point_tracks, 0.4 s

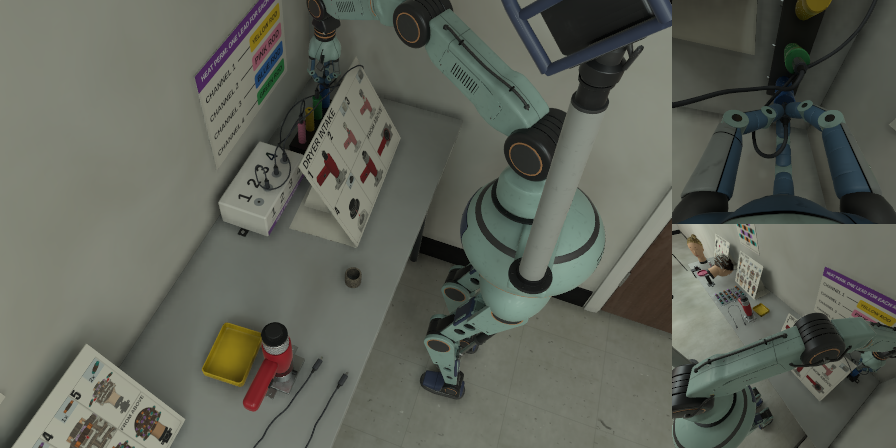R -33 -430 1724, -2 57 82, -79 -51 34, 6, tips 0 -9 145, 10 5 146, -12 5 146. Base. Camera 1276, 0 -59 -81
0: (323.9, 43.3, 1.625)
1: (327.3, 78.8, 1.719)
2: (320.4, 75.1, 1.728)
3: (0.000, -0.009, 0.145)
4: (0.010, 0.005, 0.146)
5: (-0.012, 0.005, 0.146)
base: (0.000, 0.000, 0.000)

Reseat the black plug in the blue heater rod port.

0: (323.9, 46.4, 1.634)
1: (329.7, 82.9, 1.725)
2: (318.0, 76.5, 1.740)
3: (0.000, 0.014, 0.131)
4: (-0.022, -0.012, 0.120)
5: (0.019, -0.011, 0.121)
